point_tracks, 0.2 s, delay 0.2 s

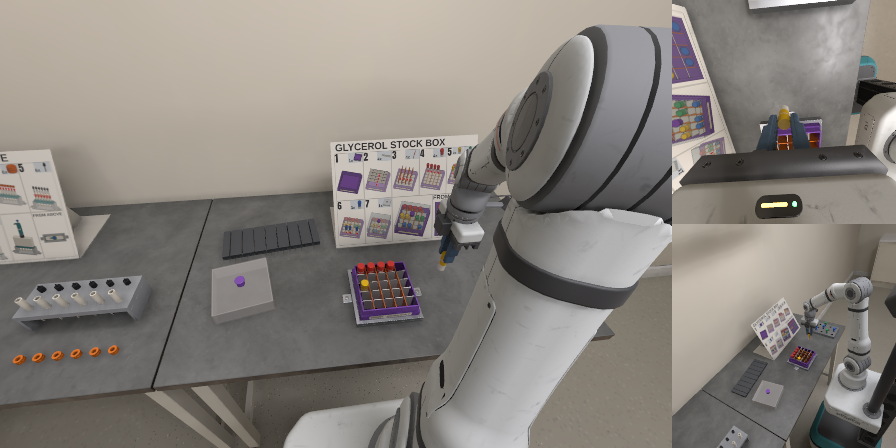R 256 69 670, 0 73 68, 11 67 -73, 18. Base. Camera 1439, 0 -73 -68
0: (460.9, 213.5, 0.589)
1: (442.5, 246.7, 0.684)
2: (448.9, 259.0, 0.656)
base: (0.000, 0.000, 0.000)

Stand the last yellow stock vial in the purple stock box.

0: (415.1, 219.1, 0.575)
1: (402.8, 253.1, 0.668)
2: (407.0, 264.2, 0.644)
